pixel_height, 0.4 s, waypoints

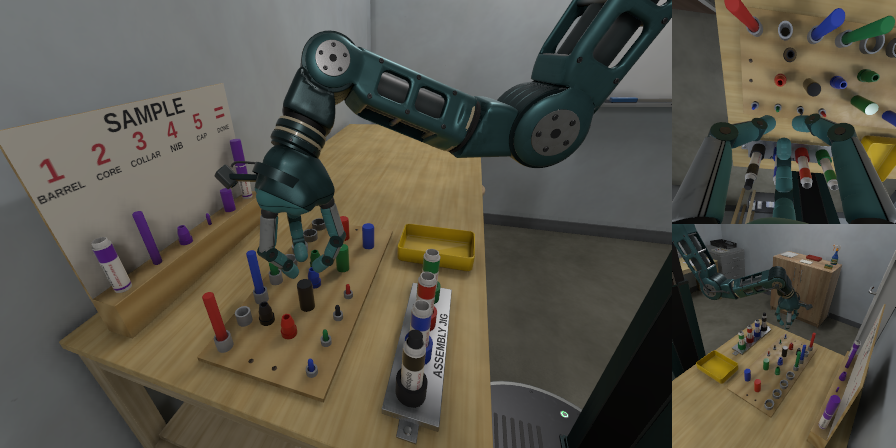R -61 262 358, -1 100 0, 70 1 72, 24, tips 0 -20 153, 17 10 153, -17 10 152. Base. Camera 406, -3 50 87, 100 6 0

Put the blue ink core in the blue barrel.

R247239131500500499501i500500500m500500500 B500500500
